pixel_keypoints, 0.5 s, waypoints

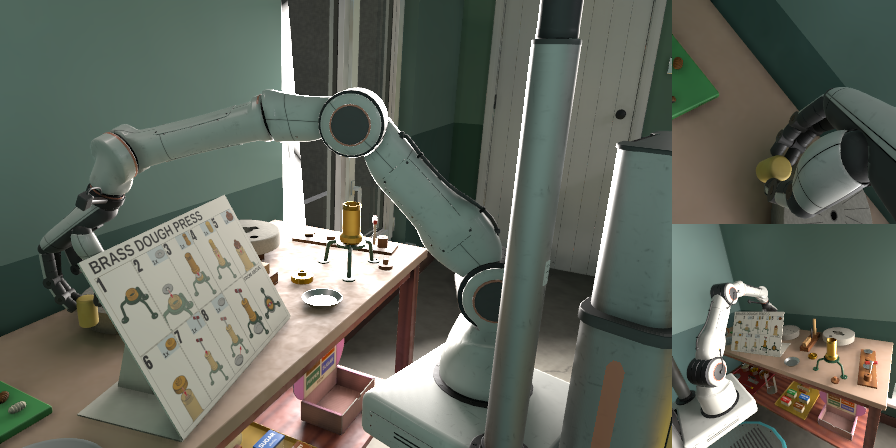R -472 140 1011, 14 95 27, -98 8 19, 29, tips 21 40 176, 34 90 178, 9 90 178, -14 58 86, -30 57 78. Base. Camera 548, 2 -95 -30

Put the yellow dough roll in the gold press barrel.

R236514498261603499245605497t500505499i499496499m500498499r499501499l501501499 B500500500
